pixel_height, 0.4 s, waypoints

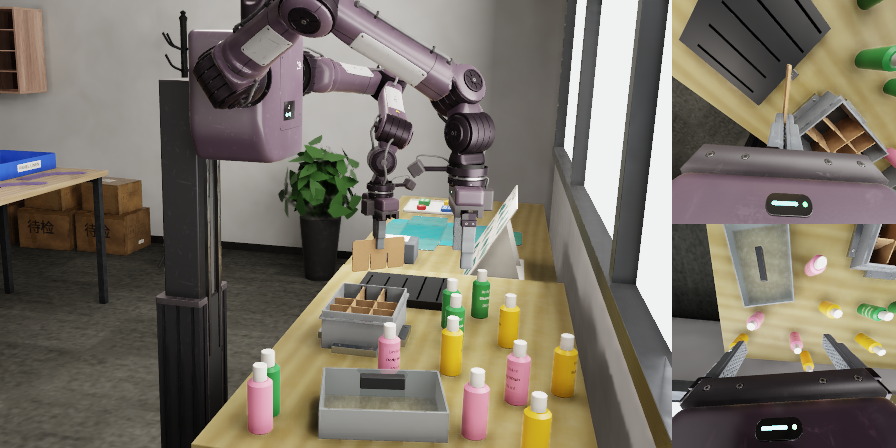R 226 330 1226, 0 100 0, 5 0 100, 110. L 115 454 1757, 0 100 0, 43 0 -90, 2. Base. Camera 624, 0 23 97, 100 -2 0

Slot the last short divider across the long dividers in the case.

R461251294 L374254168500556500498 B500500500
